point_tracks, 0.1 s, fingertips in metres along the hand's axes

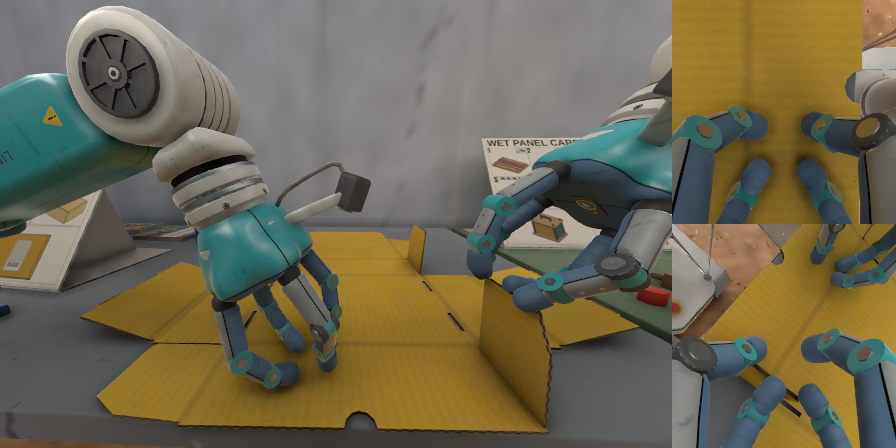R 131 42 173, -64 75 17, 2 -21 98, 32, tips 0 -23 123, 23 0 123, 0 22 123, -8 0 117. L -24 105 192, 41 89 20, 64 -12 -76, 31, tips 0 23 123, 22 0 123, 0 -21 123, -21 0 122. Base. Head 0 12. Camera 163, 0 -98 -21
0: (640.7, 153.0, 0.152)
1: (533.6, 295.2, 0.147)
2: (483.4, 264.4, 0.198)
3 thumb: (0.000, -0.023, 0.123)
4 index: (0.023, 0.000, 0.123)
5 middle: (0.000, 0.022, 0.123)
6 ring: (-0.008, 0.000, 0.117)
10: (238.4, 220.5, 0.169)
11: (325.0, 355.2, 0.173)
12: (292.4, 337.6, 0.212)
13 thumb: (0.000, 0.023, 0.123)
14 index: (0.022, 0.000, 0.123)
15 middle: (0.000, -0.021, 0.123)
16 ring: (-0.021, 0.000, 0.122)
base: (0.000, 0.000, 0.000)
head: (-0.001, 0.208)

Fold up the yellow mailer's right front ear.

0: (593.0, 161.6, 0.155)
1: (485.2, 301.1, 0.150)
2: (448.0, 269.2, 0.200)
6 ring: (-0.013, 0.000, 0.120)
10: (242.2, 236.6, 0.173)
11: (337.3, 374.5, 0.167)
12: (288.3, 345.7, 0.224)
13 thumb: (0.000, 0.023, 0.124)
15 middle: (0.000, -0.046, 0.128)
16 ring: (-0.048, 0.000, 0.127)
